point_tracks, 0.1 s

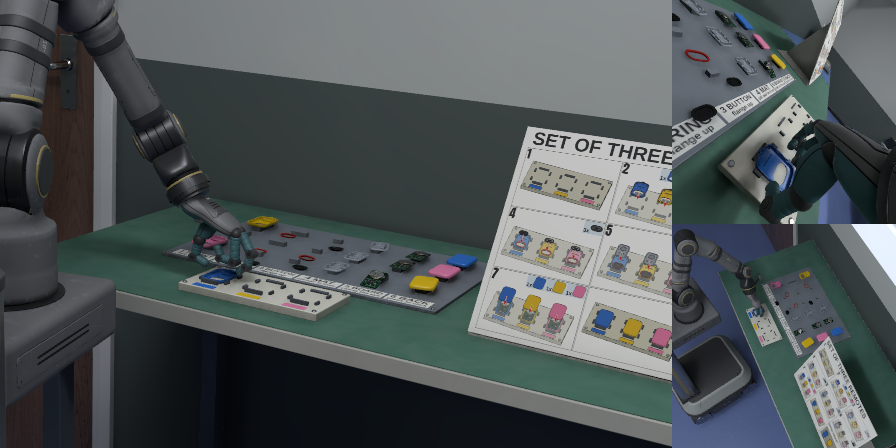R -167 70 1635, -6 96 26, 89 17 -43, 32, tips 13 9 91, 13 70 91, 5 37 62. Base. Camera 503, 6 -97 -25
0: (223.6, 191.2, 1.604)
1: (205.9, 267.8, 1.646)
2: (235.7, 274.5, 1.624)
3: (0.013, 0.009, 0.091)
4: (0.013, 0.070, 0.091)
5: (0.005, 0.037, 0.062)
base: (0.000, 0.000, 0.000)

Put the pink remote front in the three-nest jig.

0: (223.7, 189.9, 1.604)
1: (205.9, 266.6, 1.646)
2: (235.8, 273.2, 1.624)
4: (0.012, 0.070, 0.091)
